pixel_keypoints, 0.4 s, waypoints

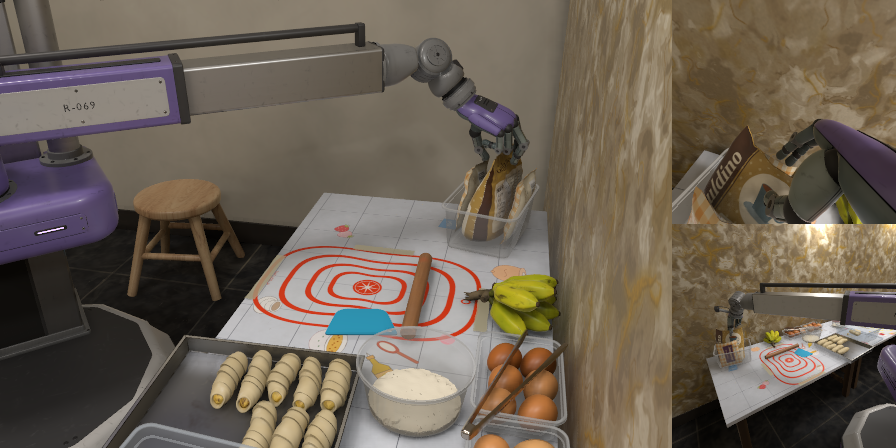R 313 -131 1193, 21 79 57, 87 11 -48, 41, tips 15 19 121, 24 75 123, 7 76 123, -9 32 79, -18 32 70. Camera 589, -3 -90 -44

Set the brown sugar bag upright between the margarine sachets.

R656264477643353480679355477t500500500i500502500m500501500r500499498l500500501
